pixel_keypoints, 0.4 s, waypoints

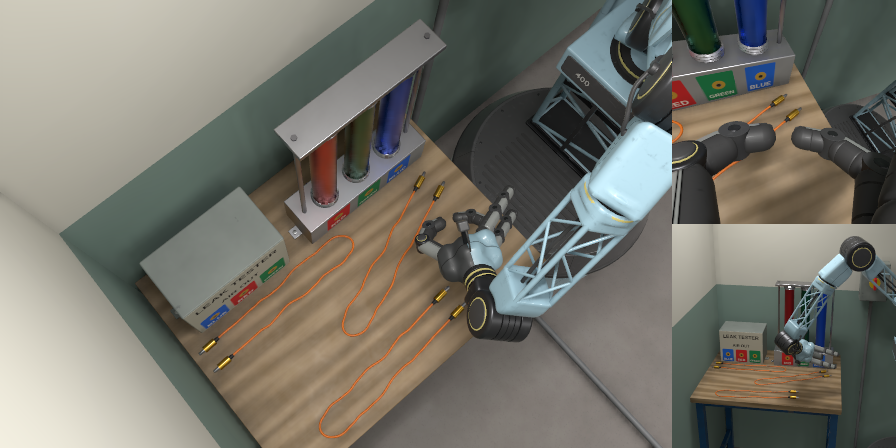R 221 -11 1355, -17 -59 79, 96 -29 -1, 14, tips 0 -20 158, 30 124 158, 0 17 160, -30 124 158. Base. Camera 1448, 0 -29 -96

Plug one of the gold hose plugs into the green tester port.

R623531506595479506618470505t500494500i500501499m500507500r500501499
